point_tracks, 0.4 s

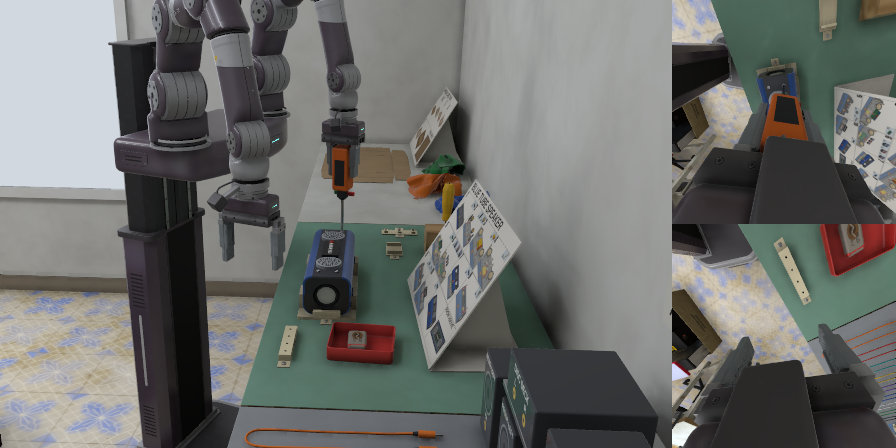R -156 63 1291, -1 94 34, 92 14 -36, 94. L 18 -130 1692, 0 94 35, 92 14 -37, 46. Base. Camera 697, 1 -94 -33
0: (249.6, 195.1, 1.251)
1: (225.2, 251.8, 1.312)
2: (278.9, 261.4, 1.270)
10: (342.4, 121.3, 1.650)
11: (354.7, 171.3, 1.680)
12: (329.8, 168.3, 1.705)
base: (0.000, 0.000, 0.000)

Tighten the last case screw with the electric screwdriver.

0: (249.9, 195.1, 1.251)
1: (225.4, 251.9, 1.312)
2: (279.1, 261.5, 1.270)
10: (342.4, 123.2, 1.652)
11: (352.6, 172.9, 1.683)
12: (331.5, 170.3, 1.704)
